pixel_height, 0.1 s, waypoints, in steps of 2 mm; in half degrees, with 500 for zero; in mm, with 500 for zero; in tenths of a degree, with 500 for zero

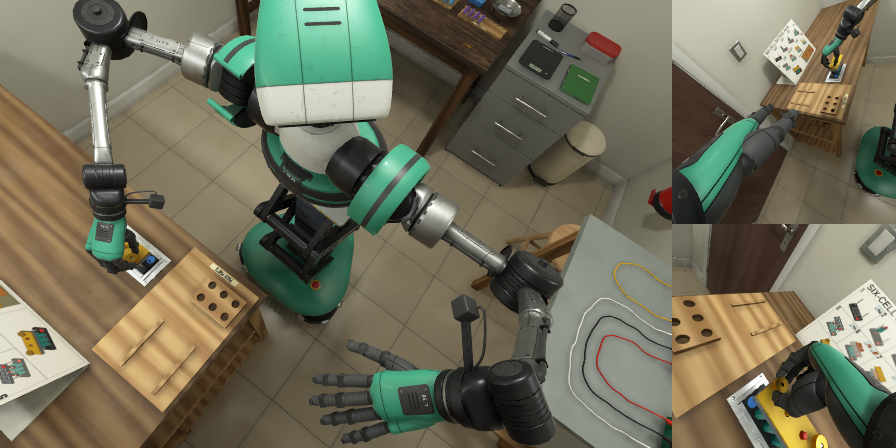R -369 843 250, 2 100 0, -18 0 -98, 18, tips 15 30 125, 22 63 126, 4 63 126, -12 57 122, -28 59 110. L 154 575 -1, 4 98 19, 97 -8 23, 49, tips 69 -87 87, 34 -146 93, 6 -157 98, -23 -147 95, -49 -123 82. Base. Camera 1798, 13 91 39, 99 -14 0

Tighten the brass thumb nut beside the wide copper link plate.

R131256478500525501484t502515495i499487496m501495498r500499500l500499500 L380371611500500500499t500499500m499499499r500499498l501499501 B500500500
